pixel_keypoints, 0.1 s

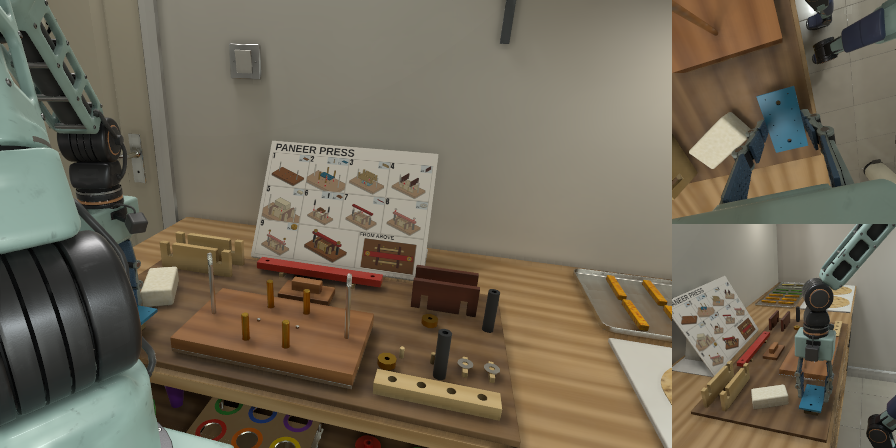R -371 137 745, -3 93 36, -26 34 -91, 59. Base. Camera 466, 3 -94 -35

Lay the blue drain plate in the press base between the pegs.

R274484471299572468269600477 B500500500
